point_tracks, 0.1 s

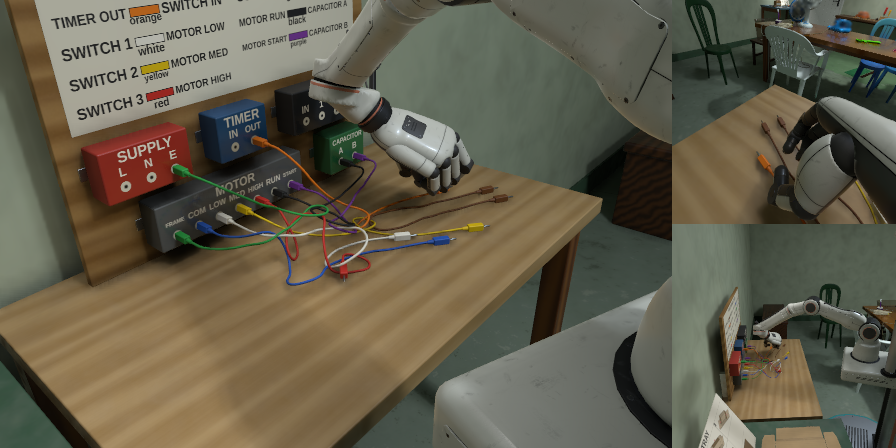R 190 -86 1094, 23 56 80, 91 16 -38, 10, tips 24 44 154, 25 89 157, 9 62 105, -14 57 94, -30 55 84. Base. Camera 497, -4 -88 -48
0: (426.6, 136.6, 0.998)
1: (425.3, 177.6, 1.099)
2: (440.3, 179.6, 1.088)
3: (0.024, 0.044, 0.154)
4: (0.025, 0.089, 0.157)
5: (0.009, 0.062, 0.105)
6: (-0.014, 0.057, 0.094)
7: (-0.030, 0.055, 0.084)
base: (0.000, 0.000, 0.000)

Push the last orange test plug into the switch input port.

0: (429.3, 137.4, 1.005)
1: (426.2, 177.9, 1.107)
2: (442.6, 179.9, 1.096)
3: (0.024, 0.041, 0.155)
4: (0.024, 0.091, 0.157)
7: (-0.030, 0.056, 0.084)
